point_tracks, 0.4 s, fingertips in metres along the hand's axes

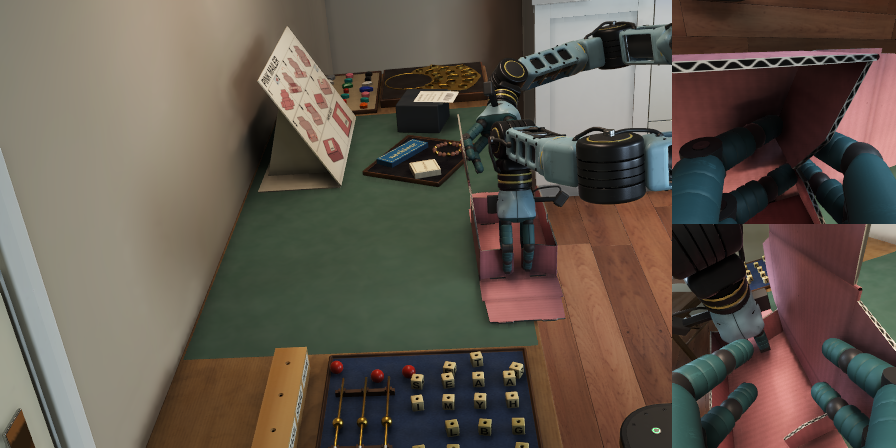R 297 -124 1660, -25 78 -58, -89 6 46, 47, tips 18 -29 131, 19 35 131, -19 29 131, -19 -28 131. L 323 69 1555, 6 98 17, -12 17 -98, 0, tips 17 6 131, 19 -8 131, -19 3 124, -19 15 132. Base. Camera 1640, -11 -88 -46
0: (499.5, 113.5, 1.730)
1: (508.1, 156.4, 1.645)
2: (473.9, 159.7, 1.676)
3 thumb: (0.018, -0.029, 0.131)
4 index: (0.019, 0.035, 0.131)
5 middle: (-0.019, 0.029, 0.131)
6 ring: (-0.019, -0.028, 0.131)
10: (514.3, 195.1, 1.535)
11: (516.6, 262.9, 1.546)
12: (515.7, 260.4, 1.565)
13 thumb: (0.017, 0.006, 0.131)
14 index: (0.019, -0.008, 0.131)
15 middle: (-0.019, 0.003, 0.124)
16 ring: (-0.019, 0.015, 0.132)
base: (0.000, 0.000, 0.000)

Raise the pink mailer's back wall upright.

0: (517.7, 100.9, 1.738)
1: (542.3, 154.9, 1.698)
2: (508.5, 158.5, 1.706)
4 index: (0.019, 0.031, 0.131)
6 ring: (-0.019, -0.029, 0.131)
10: (513.7, 199.5, 1.537)
11: (516.5, 267.1, 1.548)
12: (515.7, 264.5, 1.568)
13 thumb: (0.018, -0.004, 0.126)
14 index: (0.019, 0.007, 0.123)
15 middle: (-0.019, 0.007, 0.123)
16 ring: (-0.019, -0.009, 0.123)
